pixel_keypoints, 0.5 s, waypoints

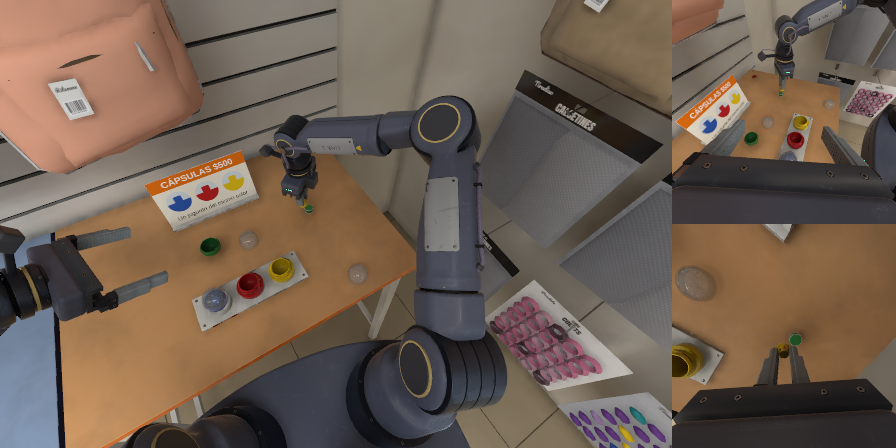R -94 -70 823, -2 52 86, 34 -80 49, 15. L -327 52 496, 56 -25 79, 74 59 -34, 110. Base. Camera 718, 0 -58 -82

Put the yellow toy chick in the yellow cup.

R439491372444536390448522387 L209589500325583500285511500 B500500500
